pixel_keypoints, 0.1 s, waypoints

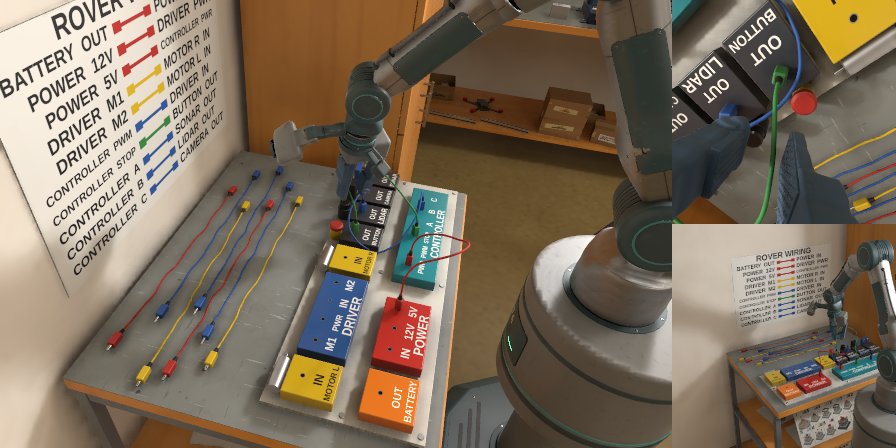R 18 -68 1013, -15 59 79, -93 19 -32, 26. Base. Camera 726, 5 -76 -65

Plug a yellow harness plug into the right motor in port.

R508370488511427494489432498 B500500500
